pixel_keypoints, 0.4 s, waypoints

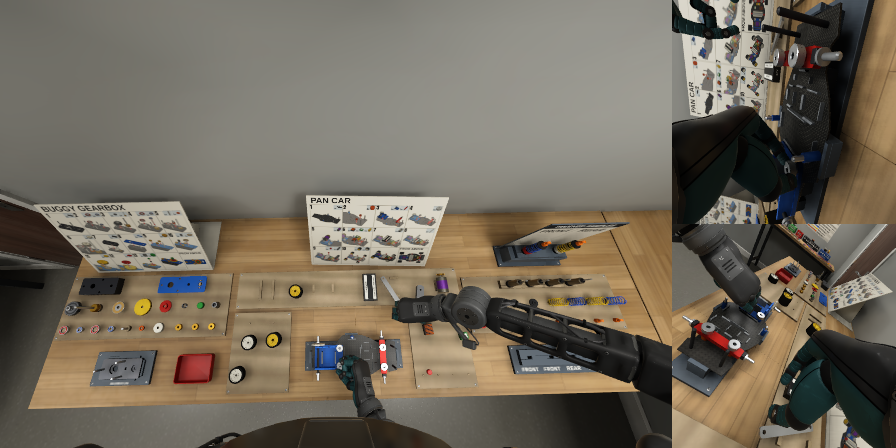R 205 274 725, 0 36 93, -100 1 -1, 17, tips 15 25 124, 15 70 125, 7 44 74, -10 40 66. L 15 432 730, -69 11 71, -26 89 -38, 6, tips 15 -32 123, 16 -61 124, 7 -45 63, -10 -43 56. Base. Head 0 69. Camera 886, 0 -36 -93

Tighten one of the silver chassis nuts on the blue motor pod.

R579633500575634500559634500t500500500i500500500m500500500r500500499 L534738494503714503505706498t504466484i505531484m500500500r500500500 E499500
